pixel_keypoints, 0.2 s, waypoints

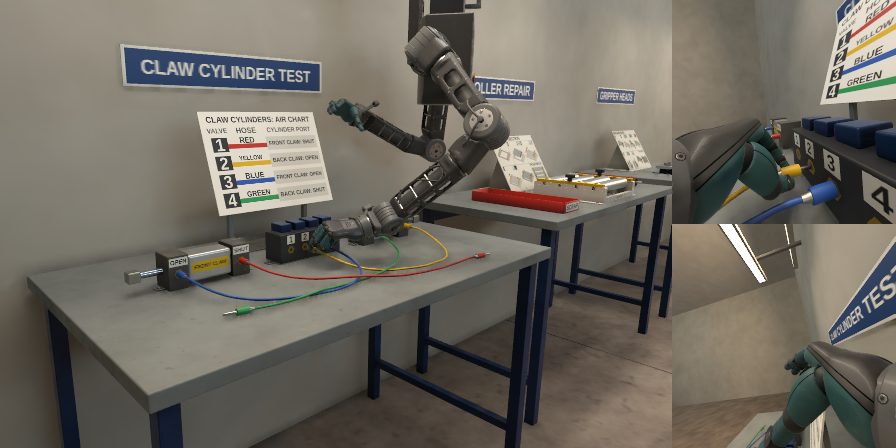R 44 -355 1718, 11 60 -80, -71 -51 -48, 96, tips 15 -12 123, 21 106 124, 4 106 125, -13 107 122. L -60 69 1427, -67 67 31, 65 34 68, 2, tips 14 -34 124, 16 -58 126, 6 -45 63, -10 -43 55. Base. Camera 413, 1 -98 -21

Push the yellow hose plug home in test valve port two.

R508319500t500500500i500500500m500500500r500500500 L506492503477535502474534506t505469486i507533483m500500500r500501500 B500500500
